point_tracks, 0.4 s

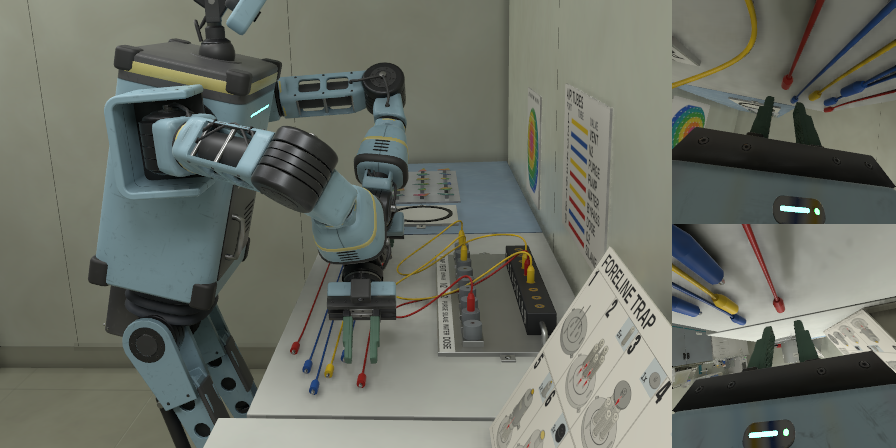R 39 205 1228, -4 81 -59, 100 -2 -9, 28. L 108 41 1819, 14 38 91, -99 1 15, 28. Base. Camera 570, -5 -96 -26
0: (361.4, 287.9, 1.298)
1: (344.6, 353.3, 1.230)
2: (375.4, 353.2, 1.225)
10: (376.7, 220.9, 1.709)
11: (371.1, 240.8, 1.823)
12: (391.8, 240.7, 1.816)
base: (0.000, 0.000, 0.000)

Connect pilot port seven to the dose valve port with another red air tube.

0: (363.1, 296.6, 1.304)
1: (346.7, 362.1, 1.236)
2: (373.9, 362.3, 1.231)
10: (378.6, 227.5, 1.714)
11: (373.5, 247.1, 1.826)
12: (391.3, 246.9, 1.821)
